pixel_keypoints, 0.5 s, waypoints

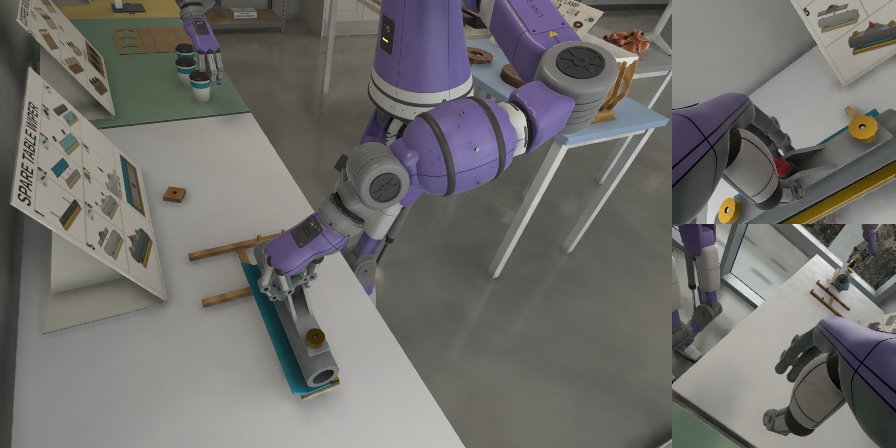R -338 -403 1174, -11 74 66, 51 61 -60, 41, tips 16 19 124, 24 75 125, 6 74 125, -10 40 66. L -69 93 657, -11 74 67, 90 -21 38, 26, tips 15 -23 124, 24 -64 126, 6 -64 125, -10 -43 56. Base. Camera 1428, 11 -74 -66

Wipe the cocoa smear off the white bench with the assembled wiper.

R372209500372270502380285498t500500500i500500500m500500500r500500500 L460558494466634489447643498t503469490i498517494m499515493r500500500 B500500500
